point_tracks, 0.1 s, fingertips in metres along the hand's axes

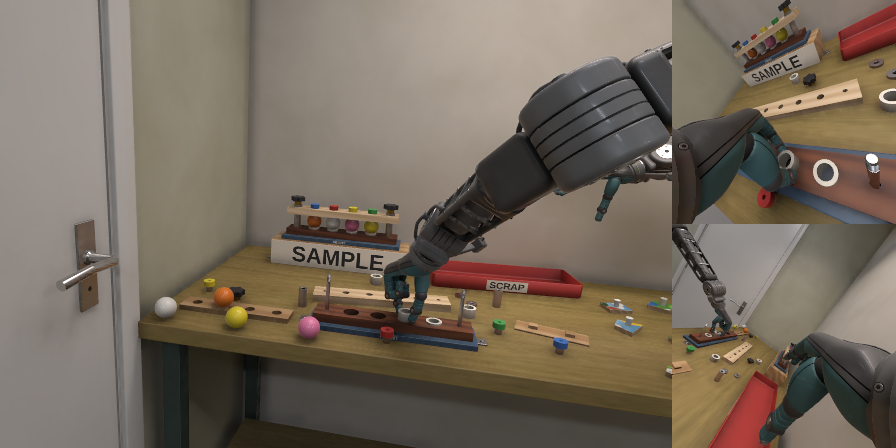R 608 -50 1149, -55 82 18, -84 -54 -10, 96, tips 15 -12 123, 21 106 124, 4 106 125, -13 107 122. L 137 173 910, -6 97 22, 50 22 -84, 14, tips 16 -27 124, 16 -65 125, 6 -45 62, -10 -43 55. Base. Camera 1263, 6 -97 -22
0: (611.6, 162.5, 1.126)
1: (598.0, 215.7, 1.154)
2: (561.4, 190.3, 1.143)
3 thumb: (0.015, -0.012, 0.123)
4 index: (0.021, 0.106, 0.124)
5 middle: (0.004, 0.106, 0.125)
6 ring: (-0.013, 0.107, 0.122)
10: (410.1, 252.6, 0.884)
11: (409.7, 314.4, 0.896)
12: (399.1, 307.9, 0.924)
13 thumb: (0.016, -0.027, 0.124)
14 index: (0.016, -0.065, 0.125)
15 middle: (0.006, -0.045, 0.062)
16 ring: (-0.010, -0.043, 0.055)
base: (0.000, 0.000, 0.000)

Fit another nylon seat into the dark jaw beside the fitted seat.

0: (611.6, 162.5, 1.127)
1: (598.1, 215.7, 1.154)
2: (561.4, 190.3, 1.143)
10: (410.0, 254.0, 0.884)
11: (407.5, 314.5, 0.902)
12: (401.1, 310.5, 0.919)
13 thumb: (0.016, -0.026, 0.124)
14 index: (0.016, -0.066, 0.125)
15 middle: (0.007, -0.045, 0.062)
16 ring: (-0.010, -0.042, 0.056)
